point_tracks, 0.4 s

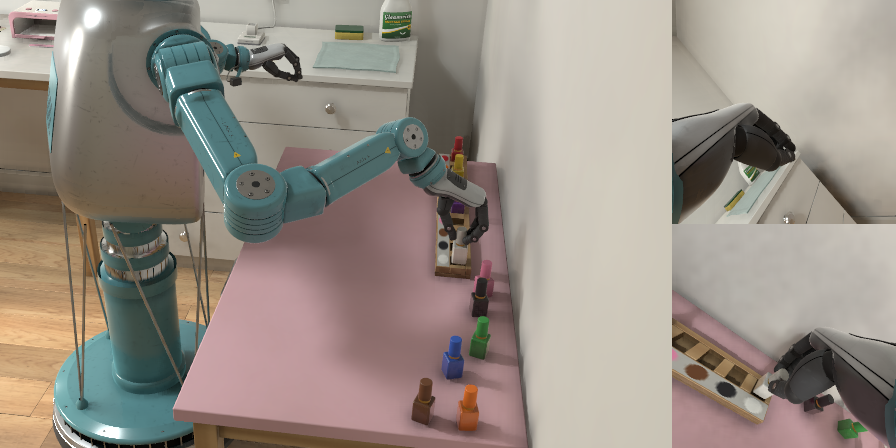R 225 18 1405, 6 82 57, 98 5 -18, 10, tips 16 31 124, 21 58 125, 4 55 125. L -104 -382 2042, 64 50 58, -68 72 13, 0, tips 14 -43 124, 21 -53 125, 4 -49 125. Base. Camera 1560, 3 -86 -51
0: (463.5, 175.3, 1.337)
1: (453.1, 232.5, 1.408)
2: (470.0, 233.4, 1.402)
3: (0.016, 0.031, 0.124)
4: (0.021, 0.058, 0.125)
5: (0.004, 0.055, 0.125)
10: (262.6, 46.0, 1.973)
11: (292.2, 78.1, 2.044)
12: (297.4, 72.4, 2.041)
13: (0.014, -0.043, 0.124)
14: (0.021, -0.053, 0.125)
15: (0.004, -0.049, 0.125)
base: (0.000, 0.000, 0.000)

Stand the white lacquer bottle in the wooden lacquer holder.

0: (463.0, 178.8, 1.341)
1: (455.4, 235.8, 1.411)
2: (466.7, 236.4, 1.407)
3: (0.016, 0.045, 0.120)
4: (0.020, 0.049, 0.121)
5: (0.005, 0.050, 0.123)
10: (262.6, 46.0, 1.973)
11: (292.2, 78.1, 2.044)
12: (297.4, 72.3, 2.041)
13: (0.013, -0.045, 0.123)
14: (0.021, -0.051, 0.124)
